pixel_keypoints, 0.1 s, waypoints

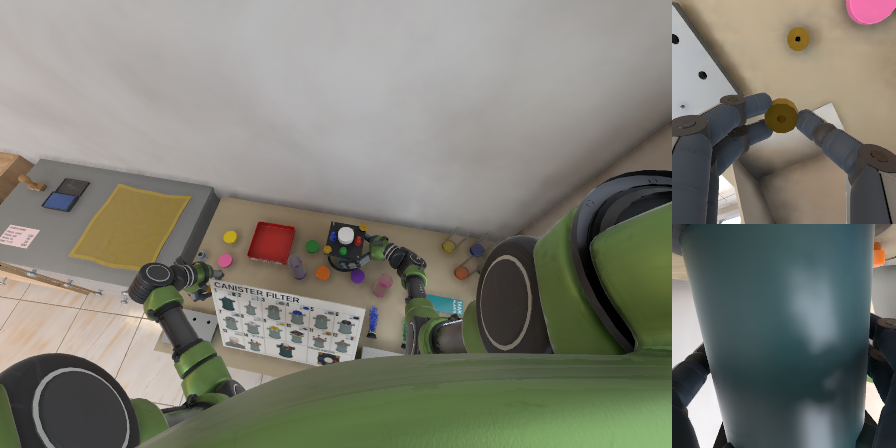R 34 84 979, -97 2 23, -9 88 -46, 99, tips 0 -56 145, 12 61 146, -12 60 147. L -394 202 871, -5 47 88, 72 -60 36, 17, tips 0 17 145, 12 -18 146, -12 -15 146. Base. Head -14 63. Camera 985, 0 -46 -89

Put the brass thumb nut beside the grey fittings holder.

R542537508510516505507556512t500542495i500462499m500462498 L373590599388600585383607591t500490496i500510496m500507498 B500500500 E500500
